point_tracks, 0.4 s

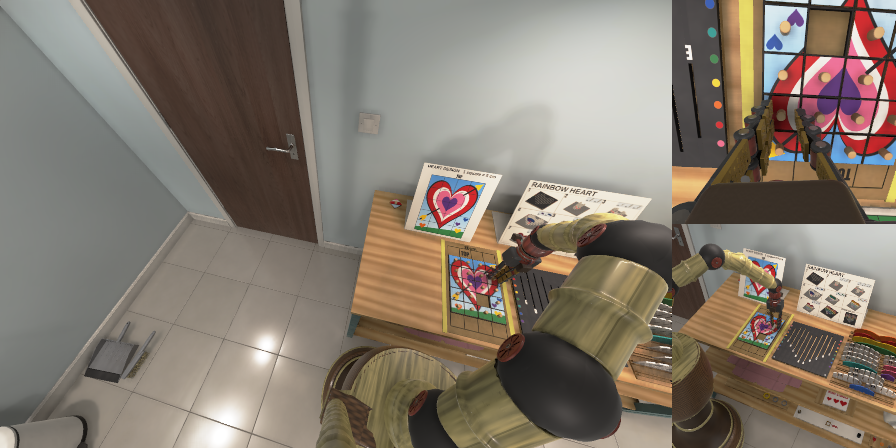R 651 212 910, -2 62 79, -99 -12 7, 27. Base. Camera 905, 0 -56 -83
0: (514.4, 260.9, 0.815)
1: (501.3, 276.0, 0.908)
2: (489.2, 274.4, 0.912)
base: (0.000, 0.000, 0.000)

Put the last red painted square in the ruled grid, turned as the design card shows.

0: (495.1, 246.4, 0.820)
1: (484.5, 262.3, 0.914)
2: (472.9, 262.2, 0.914)
